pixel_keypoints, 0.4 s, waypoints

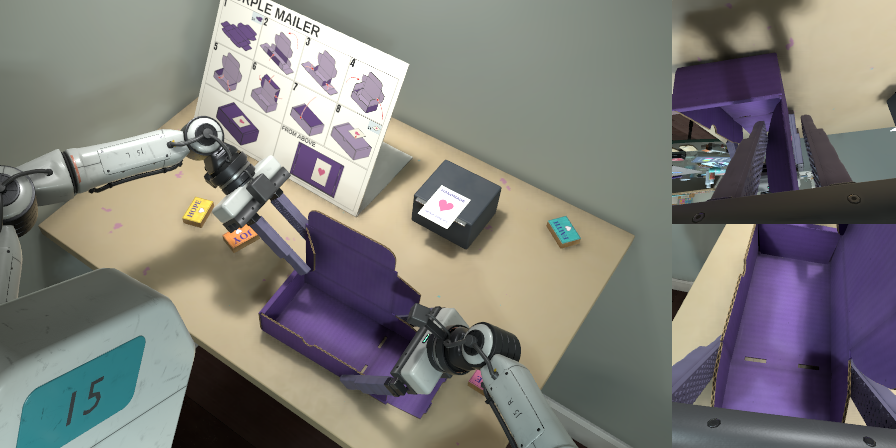R 57 203 1200, -58 14 80, 55 -67 51, 120. L -43 53 1223, 65 72 23, 55 -66 51, 40. Base. Camera 1087, -1 -62 -78

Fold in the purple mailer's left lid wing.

R584686501511736501554641500 L401457510467506518432566501
